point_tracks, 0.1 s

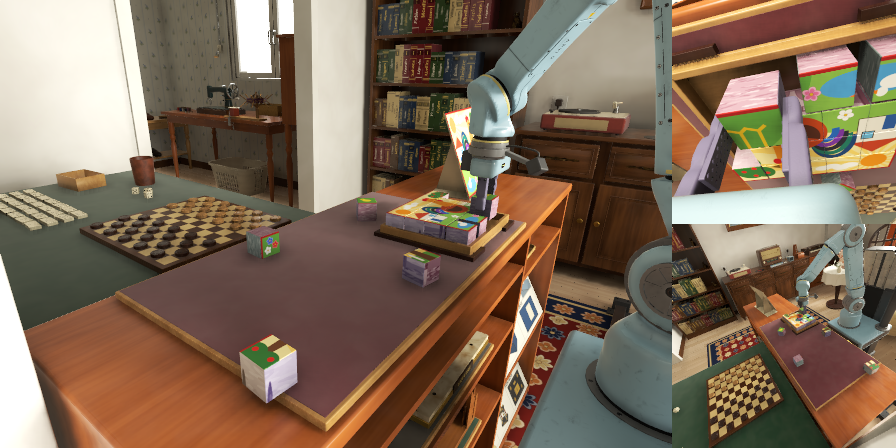R 274 -40 783, -1 94 34, -61 27 -75, 39. Base. Camera 309, 0 -94 -34
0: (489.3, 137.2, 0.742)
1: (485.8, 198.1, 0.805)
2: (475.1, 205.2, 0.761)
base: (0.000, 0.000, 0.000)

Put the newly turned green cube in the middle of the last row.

0: (487.7, 145.0, 0.746)
1: (483.4, 205.5, 0.806)
2: (474.5, 211.7, 0.769)
